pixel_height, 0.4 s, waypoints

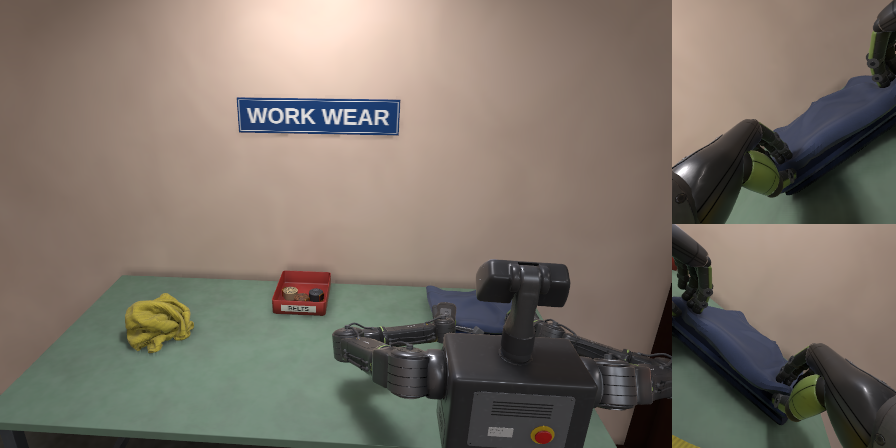R 592 939 1400, -9 81 57, -11 -58 81, 15, tips 15 31 124, 21 61 126, 5 62 126, -13 62 122, -29 64 110. L 387 939 1423, 14 82 56, -18 58 -80, 13, tips 16 -32 124, 21 -60 126, 5 -60 125, -13 -62 122, -28 -65 110. Base. Camera 994, 0 37 93, 100 0 0

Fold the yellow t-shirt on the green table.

R510325058500500500516t500493500i500510499m499508499r501508499l502507499 L447321058500501501518t499508500i500489499m499490500r501491500l501493499 B500500500
